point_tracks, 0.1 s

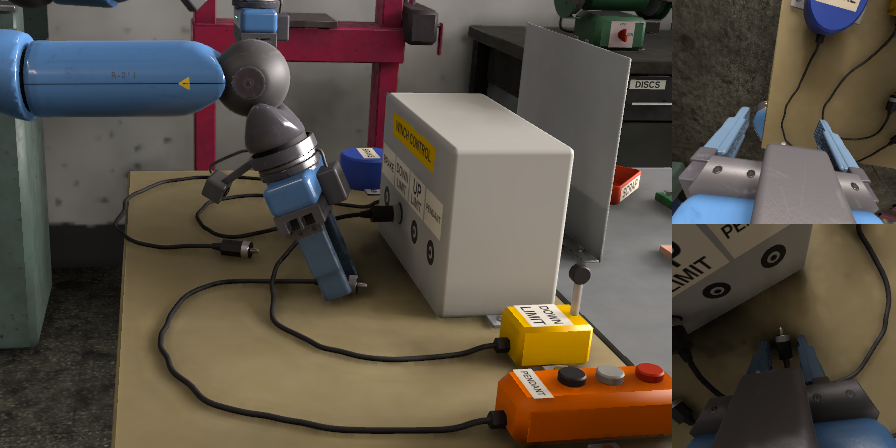R 2 55 983, 38 89 25, -13 32 -94, 38. L -117 -184 1338, -5 94 33, 20 33 -92, 94. Base. Camera 1250, 5 -94 -33
0: (291.7, 172.1, 0.953)
1: (339.9, 266.0, 1.011)
2: (333.0, 286.8, 0.956)
10: (254.2, 7.5, 1.299)
11: (257.8, 102.0, 1.286)
12: (247.8, 85.8, 1.391)
base: (0.000, 0.000, 0.000)

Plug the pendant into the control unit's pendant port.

0: (291.5, 172.0, 0.952)
1: (337.9, 272.1, 0.993)
2: (335.5, 279.4, 0.974)
10: (254.2, 7.5, 1.299)
11: (257.8, 102.1, 1.286)
12: (247.9, 85.8, 1.391)
